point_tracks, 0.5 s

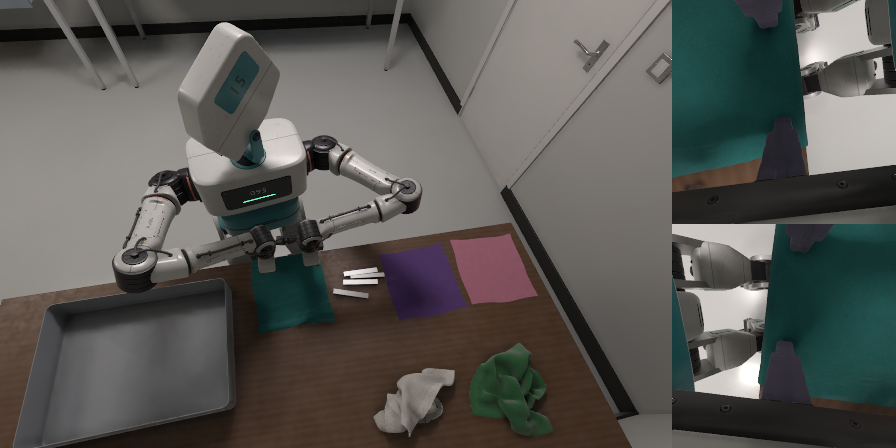R -229 142 1150, -9 39 92, 18 91 -37, 0. L -99 124 1171, -9 39 92, -19 -91 37, 0. Base. Camera 1888, 6 -51 -86
0: (265.5, 253.3, 1.040)
1: (268.7, 261.1, 1.154)
2: (269.4, 266.6, 1.146)
10: (307.6, 247.1, 1.061)
11: (306.7, 255.3, 1.174)
12: (307.6, 260.6, 1.167)
base: (0.000, 0.000, 0.000)

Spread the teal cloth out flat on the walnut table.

0: (265.6, 254.0, 1.039)
1: (268.9, 261.7, 1.153)
2: (269.5, 267.2, 1.145)
10: (307.7, 247.8, 1.061)
11: (306.8, 255.8, 1.174)
12: (307.7, 261.2, 1.167)
